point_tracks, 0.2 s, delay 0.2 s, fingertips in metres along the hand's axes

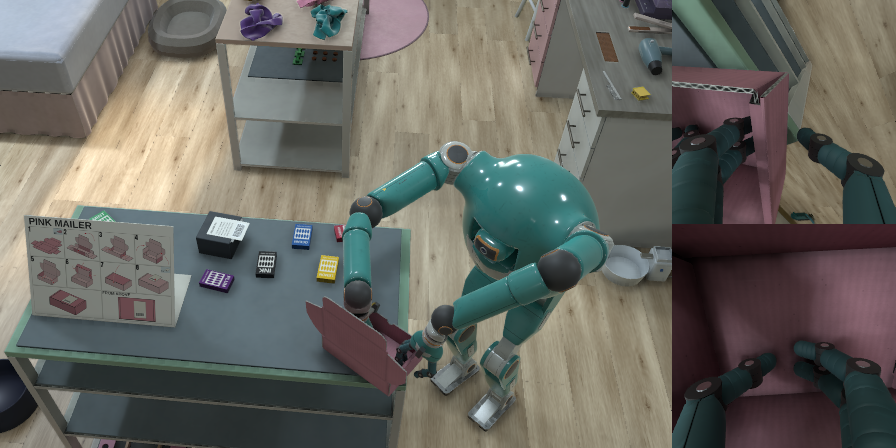R 58 342 1876, 1 70 71, 76 45 -46, 17, tips 0 -16 142, 12 18 144, -12 17 144. L 203 384 1817, -27 65 71, 72 63 -29, 34, tips 0 22 145, 12 -29 148, -12 -28 148. Base. Camera 2467, 0 -68 -73
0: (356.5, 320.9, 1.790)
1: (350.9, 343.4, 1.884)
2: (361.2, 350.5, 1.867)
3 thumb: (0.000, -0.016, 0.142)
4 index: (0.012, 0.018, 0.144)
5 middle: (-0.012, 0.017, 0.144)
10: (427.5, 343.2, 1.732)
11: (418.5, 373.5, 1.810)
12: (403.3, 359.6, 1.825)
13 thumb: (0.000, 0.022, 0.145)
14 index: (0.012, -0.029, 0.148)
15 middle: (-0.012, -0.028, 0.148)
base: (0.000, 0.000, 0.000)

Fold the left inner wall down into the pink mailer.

0: (356.2, 323.8, 1.799)
1: (349.2, 344.6, 1.897)
2: (362.8, 354.0, 1.874)
3 thumb: (0.000, -0.023, 0.145)
4 index: (0.012, 0.023, 0.146)
5 middle: (-0.012, 0.022, 0.147)
10: (431.1, 345.5, 1.722)
11: (419.1, 373.0, 1.803)
12: (410.1, 364.8, 1.812)
13 thumb: (0.000, 0.022, 0.146)
14 index: (0.012, -0.003, 0.139)
15 middle: (-0.012, -0.005, 0.140)
